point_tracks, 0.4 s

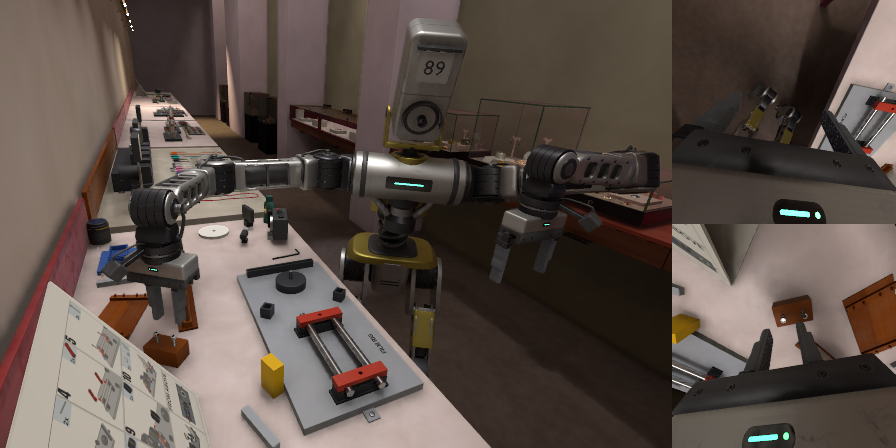R -308 166 662, -6 92 38, -98 -13 15, 34. L 354 90 693, -7 92 38, -91 10 -40, 110. Base. Camera 1354, 7 -92 -38
0: (160.3, 254.9, 0.616)
1: (181.5, 315.1, 0.658)
2: (155.0, 310.3, 0.666)
10: (535.6, 211.6, 0.647)
11: (493.4, 274.8, 0.667)
12: (540.8, 264.7, 0.719)
base: (0.000, 0.000, 0.000)

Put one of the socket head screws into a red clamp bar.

0: (161.0, 257.7, 0.619)
1: (181.9, 317.6, 0.660)
2: (155.6, 312.7, 0.668)
10: (535.5, 211.5, 0.647)
11: (493.4, 274.7, 0.667)
12: (540.8, 264.6, 0.719)
